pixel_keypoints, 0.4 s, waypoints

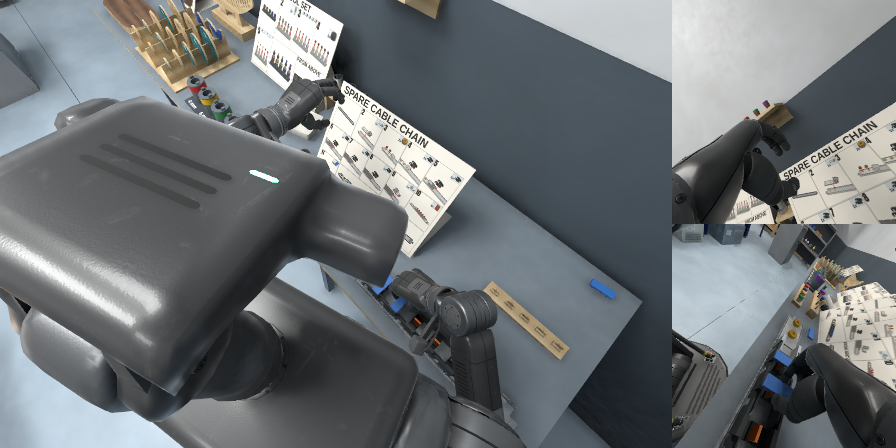R 158 185 743, 4 47 88, -65 -66 38, 8, tips 16 30 124, 15 61 125, 7 45 62, -10 42 56, -22 41 51. L -11 -251 679, 53 -12 84, -47 78 41, 41, tips 15 -19 124, 24 -75 125, 6 -74 125, -10 -40 66, -22 -39 59. Base. Camera 817, -3 -46 -88

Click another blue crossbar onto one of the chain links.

R572590502567616504561607499t502519494i503481493m500500500r500499501l501499500 L460312500487351502502308498t500500500m500499500r500500499l500500500 B500500500
